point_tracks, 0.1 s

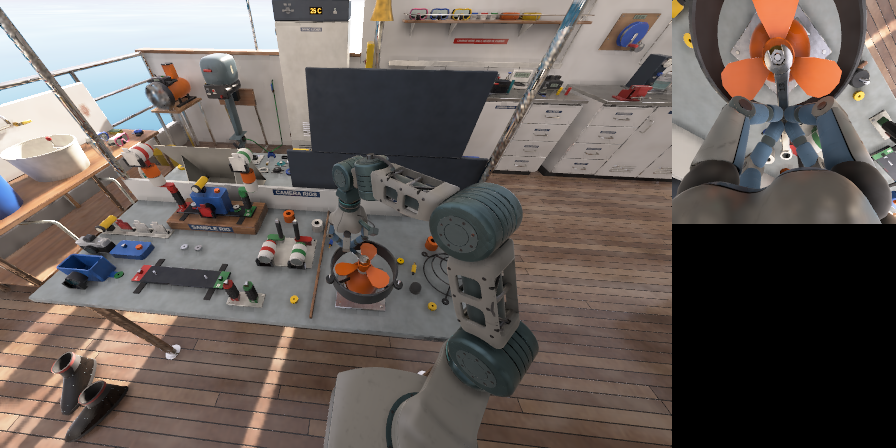R 36 63 724, 0 71 71, -100 -7 7, 10, tips 0 -15 154, 14 0 154, 0 14 154, -13 0 154. Base. Head 9 45. Camera 736, 0 -71 -71
0: (347.6, 215.3, 0.639)
1: (350.7, 242.9, 0.723)
2: (341.3, 242.1, 0.725)
3: (0.000, -0.015, 0.154)
4: (0.014, 0.000, 0.154)
5: (0.000, 0.014, 0.154)
6: (-0.013, 0.000, 0.154)
base: (0.000, 0.000, 0.000)
head: (0.162, 0.785)

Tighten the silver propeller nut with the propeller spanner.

0: (348.3, 214.8, 0.639)
1: (350.0, 242.4, 0.723)
2: (343.8, 241.8, 0.725)
3: (0.000, -0.002, 0.147)
4: (-0.007, 0.000, 0.141)
5: (0.000, -0.008, 0.141)
6: (0.007, 0.000, 0.141)
